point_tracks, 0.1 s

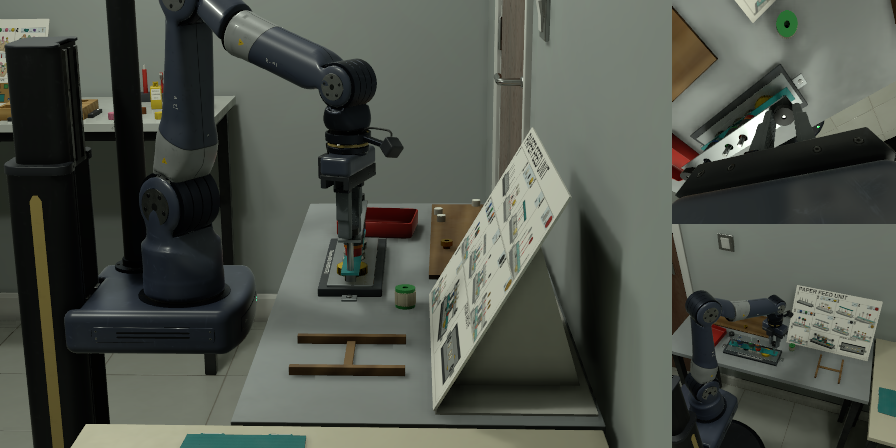R 21 6 1734, 2 96 26, -39 25 -89, 27. Base. Camera 570, -2 -96 -27
0: (347.5, 150.5, 1.702)
1: (354.4, 222.8, 1.755)
2: (342.9, 230.5, 1.713)
base: (0.000, 0.000, 0.000)

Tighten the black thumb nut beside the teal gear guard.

0: (347.4, 150.6, 1.702)
1: (351.0, 225.0, 1.743)
2: (346.1, 228.3, 1.726)
